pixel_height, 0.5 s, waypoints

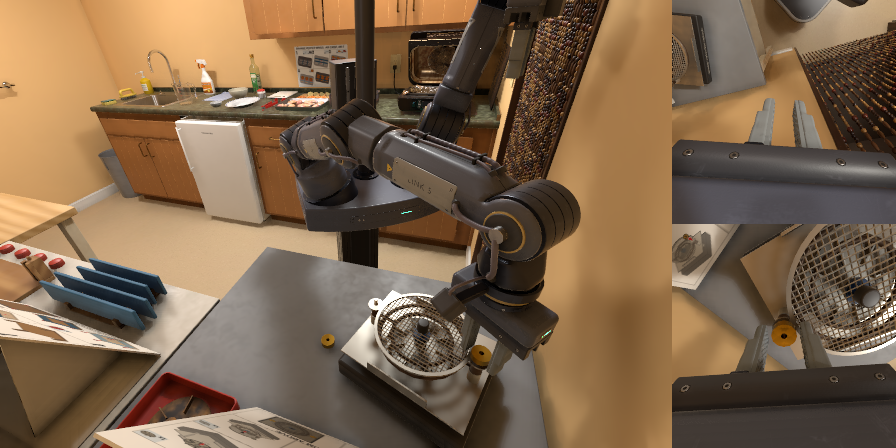R 180 402 256, 0 100 0, -49 0 87, 34. L 316 97 609, 0 100 0, 63 0 77, 20. Base. Camera 539, -3 56 83, 100 6 0

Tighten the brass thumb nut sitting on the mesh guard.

R481352136500399500500 L515069442500500500500 B500500500
